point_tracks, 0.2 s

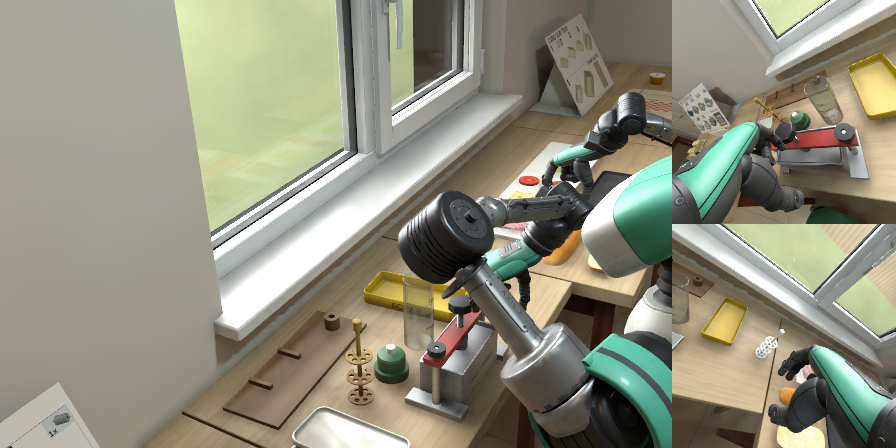R 463 -49 1484, 6 89 44, -69 -28 67, 44, tips 15 18 124, 23 76 125, 6 77 125, -10 40 66, -22 39 60. L 280 141 1284, 5 89 45, 100 -3 -7, 44, tips 15 -4 124, 15 -83 126, 6 -43 74, -10 -40 66, -22 -39 59. Base. Camera 897, -6 -89 -46
0: (570.6, 142.0, 1.431)
1: (580.5, 202.6, 1.463)
2: (551.9, 194.4, 1.505)
3: (0.015, 0.018, 0.124)
4: (0.023, 0.076, 0.125)
5: (0.006, 0.077, 0.125)
6: (-0.010, 0.040, 0.066)
7: (-0.022, 0.039, 0.060)
10: (499.2, 243.4, 1.230)
11: (514.7, 303.7, 1.282)
12: (477.5, 304.4, 1.287)
13: (0.015, -0.004, 0.124)
14: (0.015, -0.083, 0.126)
15: (0.006, -0.043, 0.074)
16: (-0.010, -0.040, 0.066)
17: (-0.022, -0.039, 0.059)
base: (0.000, 0.000, 0.000)

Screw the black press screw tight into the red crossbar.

0: (569.6, 142.2, 1.432)
1: (579.5, 202.7, 1.464)
2: (551.1, 194.6, 1.506)
4: (0.024, 0.075, 0.125)
5: (0.006, 0.076, 0.125)
7: (-0.021, 0.039, 0.059)
10: (481.0, 246.1, 1.228)
11: (498.0, 306.4, 1.280)
12: (460.1, 307.5, 1.284)
13: (0.014, -0.004, 0.125)
14: (0.014, -0.085, 0.126)
